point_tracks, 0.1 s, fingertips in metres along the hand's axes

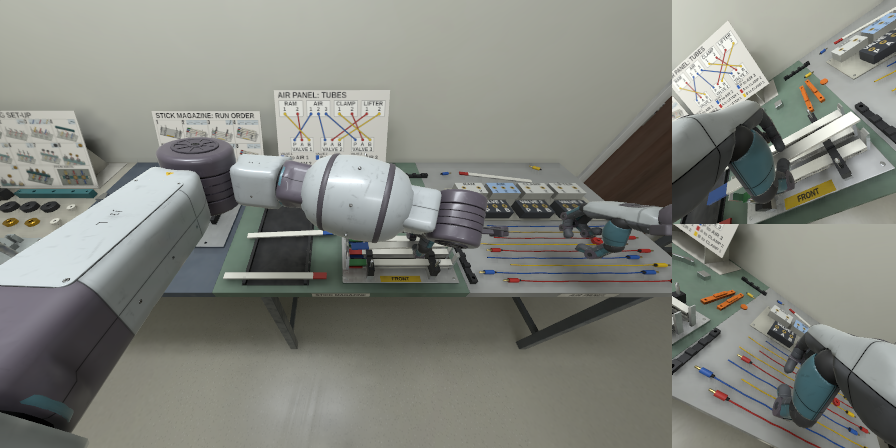R 614 50 580, 0 68 74, 0 -74 68, 11, tips 24 36 134, 26 80 136, 9 54 93. L 206 56 611, -2 68 74, 7 74 -67, 6, tips 24 -39 133, 27 -73 136, 9 -56 78. Base. Head 0 48. Camera 1436, 0 -67 -74
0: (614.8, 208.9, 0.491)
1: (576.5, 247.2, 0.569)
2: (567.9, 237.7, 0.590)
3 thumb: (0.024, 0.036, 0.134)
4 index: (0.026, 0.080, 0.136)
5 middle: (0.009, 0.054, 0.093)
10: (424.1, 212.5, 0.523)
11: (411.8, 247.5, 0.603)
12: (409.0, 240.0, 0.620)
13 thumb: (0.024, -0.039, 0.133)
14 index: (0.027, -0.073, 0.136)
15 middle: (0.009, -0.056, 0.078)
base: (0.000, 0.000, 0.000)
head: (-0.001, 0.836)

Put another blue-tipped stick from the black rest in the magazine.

0: (614.7, 208.9, 0.491)
1: (576.5, 247.2, 0.569)
2: (567.9, 237.7, 0.590)
3 thumb: (0.025, 0.036, 0.134)
4 index: (0.026, 0.080, 0.135)
5 middle: (0.009, 0.055, 0.093)
10: (423.3, 213.4, 0.525)
11: (411.2, 247.3, 0.607)
12: (409.1, 241.5, 0.620)
13 thumb: (0.025, -0.046, 0.131)
14 index: (0.028, -0.067, 0.133)
head: (0.000, 0.835)
